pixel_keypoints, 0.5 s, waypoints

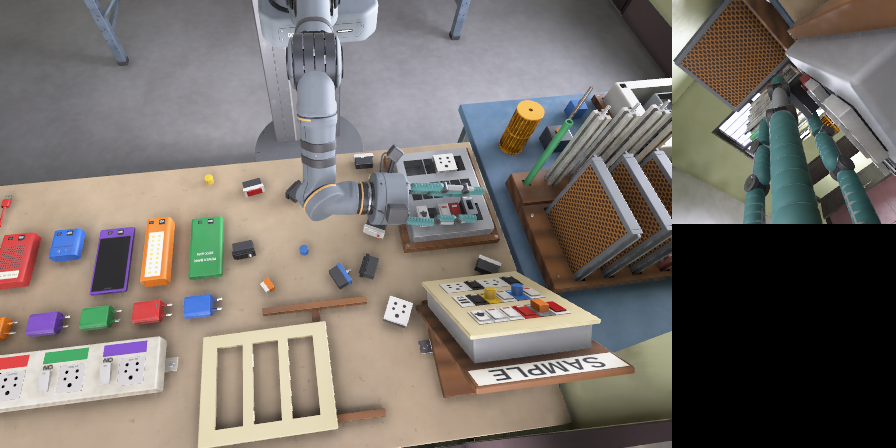R 264 -46 817, 99 2 14, -13 50 85, 53. Base. Camera 773, 1 -49 -87

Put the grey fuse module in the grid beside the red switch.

R572466513637456517624482507 B500500500
